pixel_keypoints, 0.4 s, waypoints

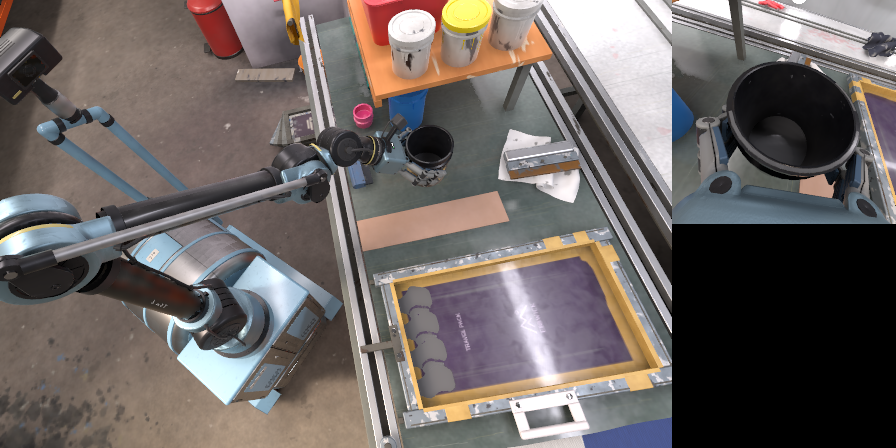R 228 -159 881, 88 2 47, 21 88 -43, 98. Camera 893, -15 -40 -90

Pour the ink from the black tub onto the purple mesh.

R560405476595390470605443485
